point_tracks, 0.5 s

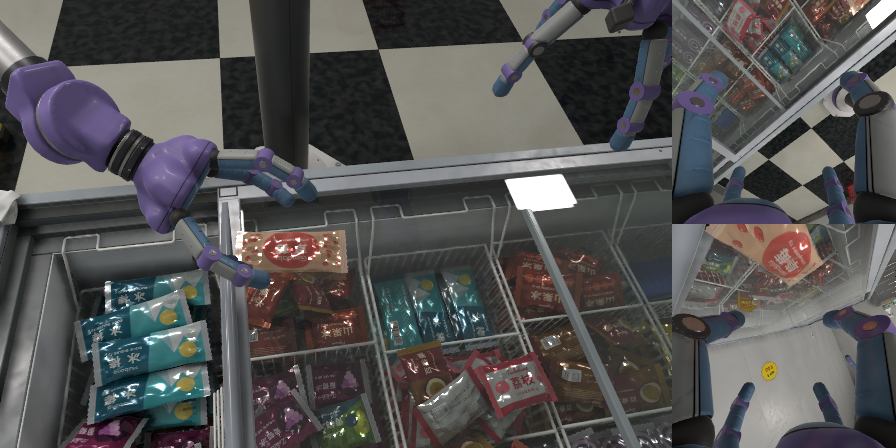R -86 12 621, 83 49 27, 55 -63 -55, 148, tips 0 -84 179, 84 0 179, 0 84 179, -84 0 179. L 325 -195 621, -6 54 84, -98 13 -15, 195, tips 0 110 179, 110 0 179, 0 -110 179, -110 0 179. Camera 1521, 6 -54 -84
0: (187.5, 186.1, 0.588)
1: (242.4, 268.6, 0.667)
2: (302.2, 189.5, 0.575)
3: (0.000, -0.084, 0.179)
4: (0.084, 0.000, 0.179)
5: (0.000, 0.084, 0.179)
6: (-0.084, 0.000, 0.179)
10: (632.6, -9.5, 0.520)
11: (504.4, 83.7, 0.605)
12: (650.2, 70.1, 0.637)
13: (0.000, 0.110, 0.179)
14: (0.110, 0.000, 0.179)
15: (0.000, -0.110, 0.179)
16: (-0.110, 0.000, 0.179)

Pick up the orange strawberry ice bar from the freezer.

0: (221.3, 170.4, 0.641)
1: (261.2, 262.4, 0.688)
2: (316.0, 188.2, 0.584)
